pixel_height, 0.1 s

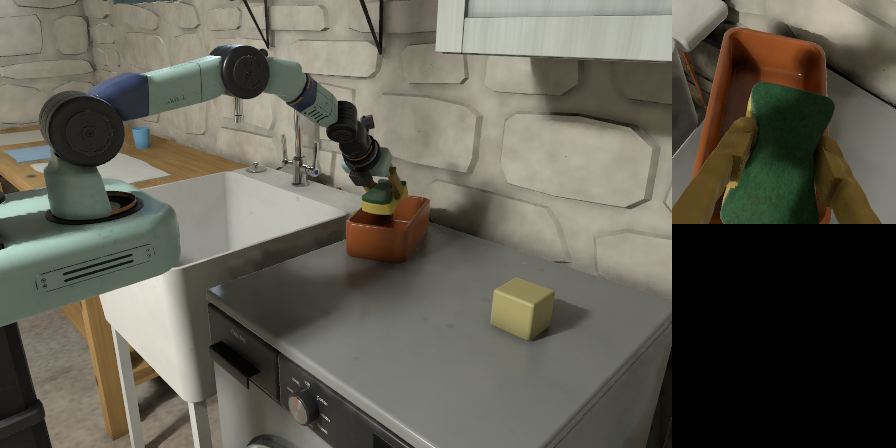R 94 311 1011, 38 70 60, 86 -4 -50, 41. Camera 447, 0 36 93, 100 1 0

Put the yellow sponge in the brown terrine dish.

R384187135501498499499
